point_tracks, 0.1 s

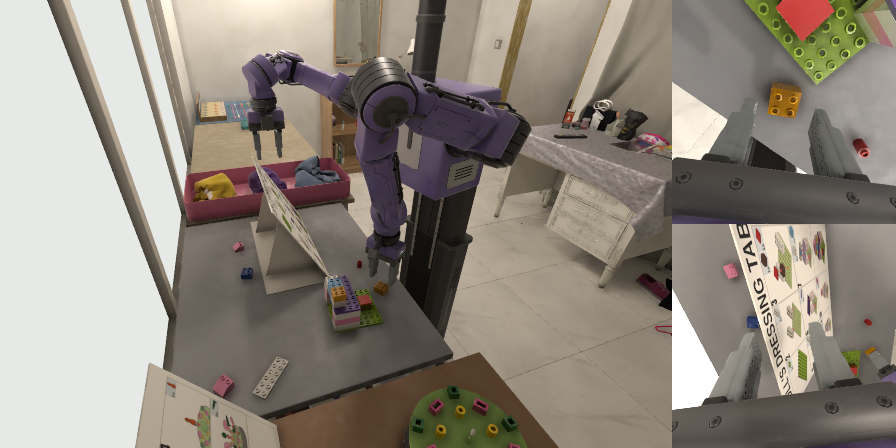R -192 -203 944, 0 85 53, 95 -16 26, 47. L 132 147 925, 0 85 53, -77 -33 54, 51. Base. Camera 667, 0 -85 -53
0: (263.5, 109.3, 0.881)
1: (256.3, 153.6, 0.935)
2: (279.9, 151.3, 0.953)
10: (385.1, 239.9, 0.862)
11: (371.1, 269.8, 0.944)
12: (392.7, 280.4, 0.906)
base: (0.000, 0.000, 0.000)

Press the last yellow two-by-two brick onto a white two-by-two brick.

0: (263.5, 109.3, 0.881)
1: (256.3, 153.6, 0.935)
2: (279.9, 151.2, 0.952)
10: (384.9, 243.3, 0.866)
11: (371.0, 272.7, 0.949)
12: (392.5, 283.3, 0.910)
